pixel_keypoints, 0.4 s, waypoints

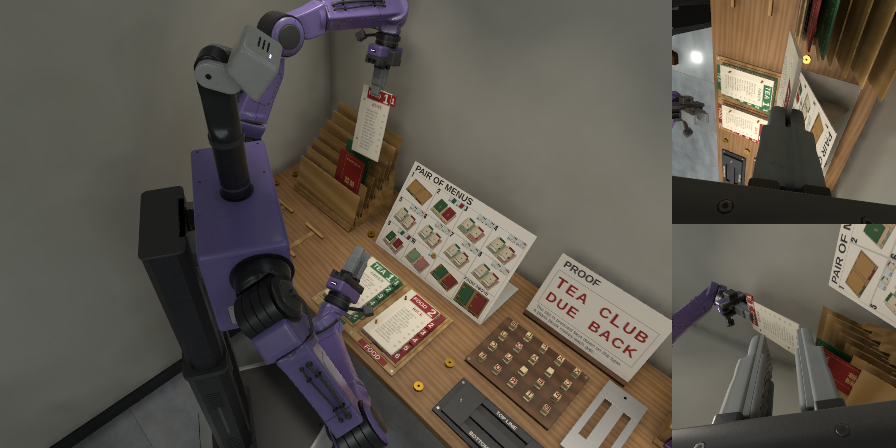R 67 79 1258, 45 -85 27, 49 49 72, 22. L 117 -379 1362, -16 88 45, 73 -20 66, 2. Base. Camera 1177, 0 -70 -72

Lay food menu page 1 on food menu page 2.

R522575488529505481538512482 L552282507541347474539345477 B500500500
